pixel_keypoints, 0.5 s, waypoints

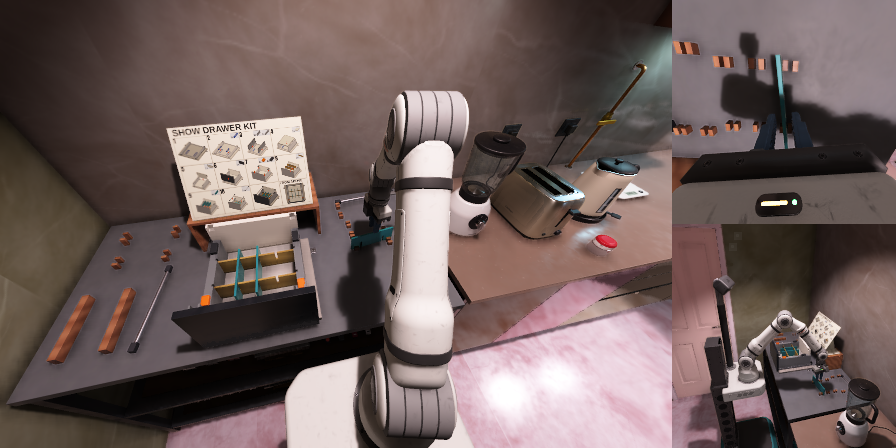R 137 10 887, 0 69 72, 34 67 -65, 22. Base. Camera 739, 0 -70 -71

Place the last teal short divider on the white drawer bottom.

R539479539533508534538519535 B500500500
